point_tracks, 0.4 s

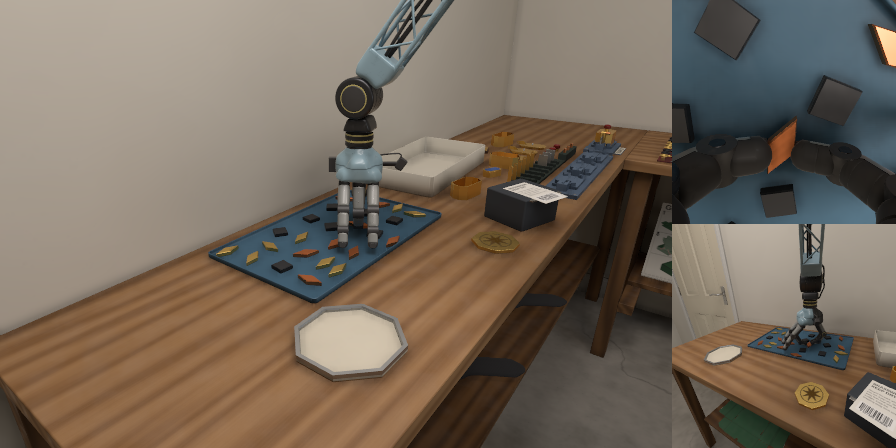R 51 -2 1054, 1 93 37, -6 37 -93, 13, tips 0 -21 158, 30 114 165, 0 15 161, -30 114 165. Camera 445, -2 -91 -41
0: (358.0, 170.5, 1.009)
1: (357.7, 219.5, 1.069)
2: (357.5, 224.9, 1.039)
3: (0.000, -0.021, 0.158)
4: (0.030, 0.114, 0.165)
5: (0.000, 0.015, 0.161)
6: (-0.030, 0.114, 0.165)

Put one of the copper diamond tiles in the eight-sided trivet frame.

0: (358.5, 160.5, 0.948)
1: (357.8, 214.2, 1.002)
2: (357.9, 217.6, 0.983)
3: (0.000, -0.019, 0.157)
4: (0.030, 0.113, 0.166)
5: (0.000, 0.012, 0.159)
6: (-0.030, 0.113, 0.166)
